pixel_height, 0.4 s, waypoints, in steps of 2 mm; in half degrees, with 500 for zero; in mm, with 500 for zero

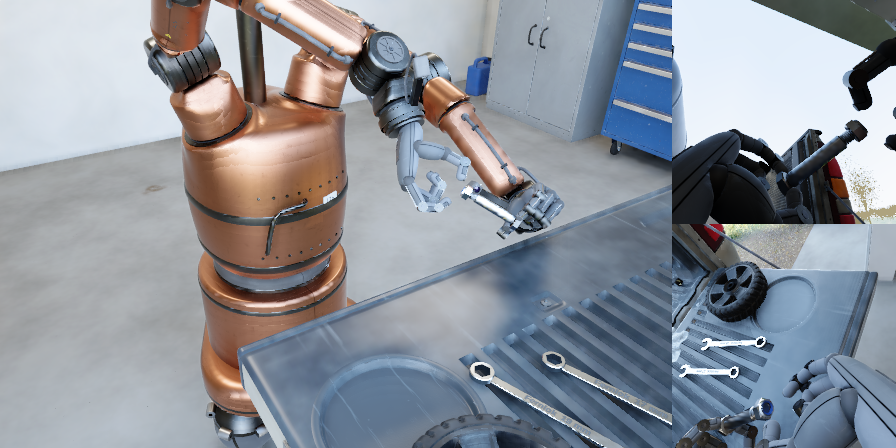R 161 344 641, 85 38 -37, -53 65 -54, 16, tips 14 19 91, 14 59 91, 6 36 62, -8 34 55. L 228 372 601, -59 10 -80, -37 85 38, 7, tips 16 -25 90, 16 -52 91, 5 -38 52, -8 -36 47. Camera 1326, 0 52 85, 100 1 0

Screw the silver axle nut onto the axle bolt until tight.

R459191492411460538499t500501499i500500500m500500500r500500500 L514225477500500500493t501492497i501508496m500500500r500500500
